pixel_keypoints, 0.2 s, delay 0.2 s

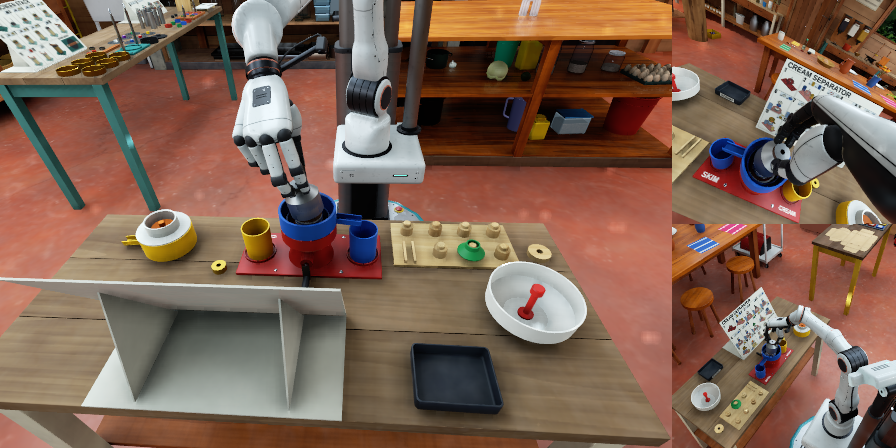R -73 -85 695, 24 79 57, -7 60 -80, 29, tips 20 39 177, 34 87 178, 8 92 178, -15 61 80, -31 59 72. Camera 1328, -2 -76 -65

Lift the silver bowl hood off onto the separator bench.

R441345496463425488460438506t503516496i498492497m500494498r500500500l501499500
